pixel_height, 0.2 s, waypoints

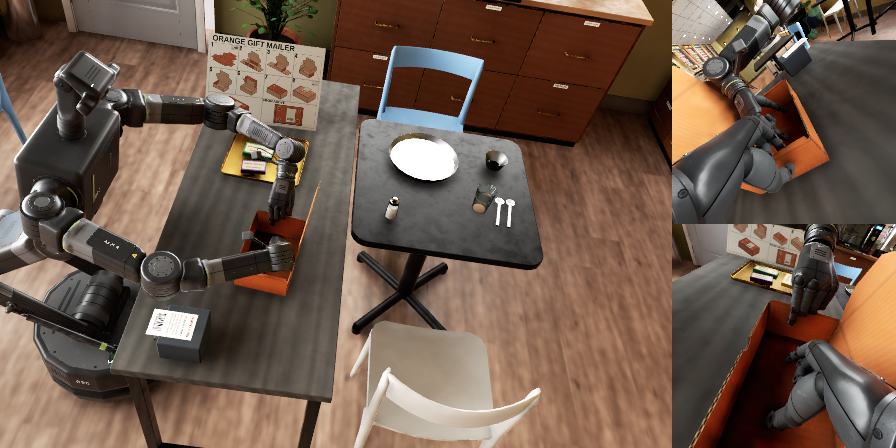R -39 1369 1066, -34 93 12, 34 1 94, 58, tips 14 -3 124, 14 97 126, 6 43 74, -10 40 66, -21 39 60. L -22 1334 1194, -2 98 -18, 13 18 98, 3, tips 16 -34 123, 16 -60 124, 7 -45 65, -10 -42 58, -21 -41 53. Base. Camera 1385, 10 74 67, 99 -13 0

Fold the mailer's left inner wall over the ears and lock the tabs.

R263262000500500501484t493513501i500489502m500500499l499500499 L272224029509499500497t502482493i504519493m500501499r500500500l500500499 B500500500
